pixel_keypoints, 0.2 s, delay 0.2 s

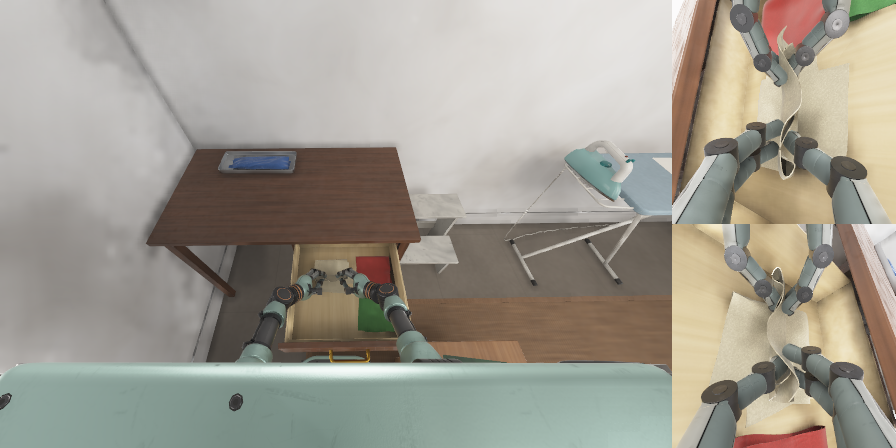R 21 217 905, -64 -9 76, -1 -99 -13, 0, tips 0 -5 145, 12 7 148, -12 8 146. L -59 218 903, 50 -11 86, 1 99 12, 0, tips 0 8 147, 12 -8 149, -12 -12 148. Base. Head 0 55. Camera 1600, 0 -57 -82

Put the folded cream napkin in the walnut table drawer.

R525596509503587508503580508t500516491i500483492m500491496 L466600509485589510484577509t500480489i500518492m500517493 B500500500 E500500
